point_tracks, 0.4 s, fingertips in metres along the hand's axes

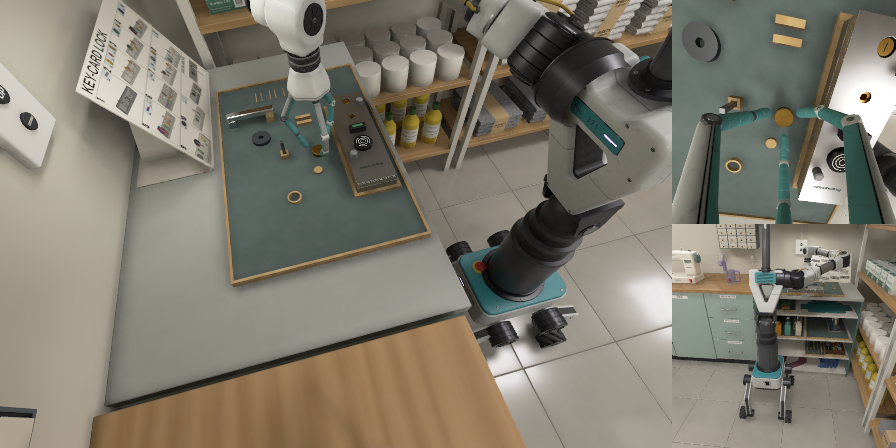R -43 -192 794, 7 53 84, 99 5 -12, 45, tips 0 -29 200, 25 14 200, -26 15 200. Base. Camera 1466, -7 -53 -84
0: (310.1, 100.3, 0.693)
1: (303.4, 142.3, 0.798)
2: (330.4, 143.1, 0.790)
3 thumb: (0.000, -0.029, 0.200)
4 index: (0.025, 0.014, 0.200)
5 middle: (-0.026, 0.015, 0.200)
base: (0.000, 0.000, 0.000)

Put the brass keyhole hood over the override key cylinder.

0: (310.8, 106.6, 0.706)
1: (304.1, 147.2, 0.811)
2: (330.7, 147.9, 0.803)
4 index: (0.025, 0.015, 0.200)
5 middle: (-0.026, 0.014, 0.200)
